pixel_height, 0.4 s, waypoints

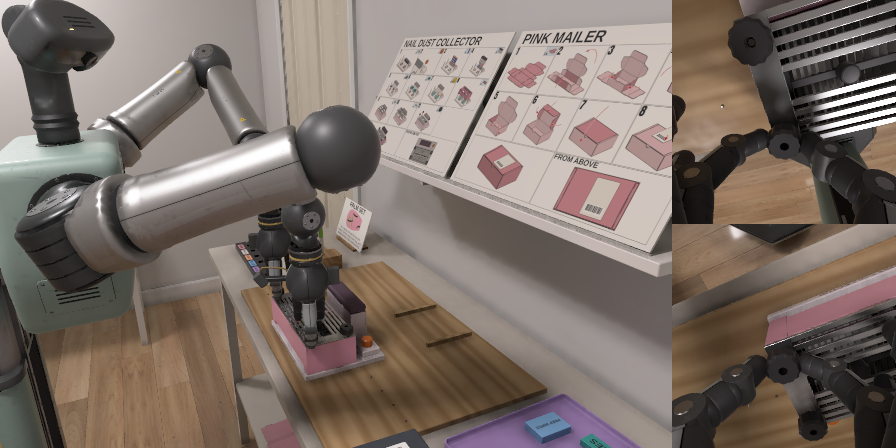R -69 507 857, 0 100 0, -8 -1 100, 20, tips 0 -21 145, 23 78 145, 0 17 146, -23 78 145. L -151 507 1057, 0 100 0, 3 0 -100, 20, tips 0 20 145, 23 -78 145, 0 -18 147, -23 -77 145. Base. Camera 614, -1 32 95, 100 4 0

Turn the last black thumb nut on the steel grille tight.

R310332108500569500485t500511495i500500500m500484494r500500500 L278287108500569500485t500490497i500499500m500517493r500500500 B500500500
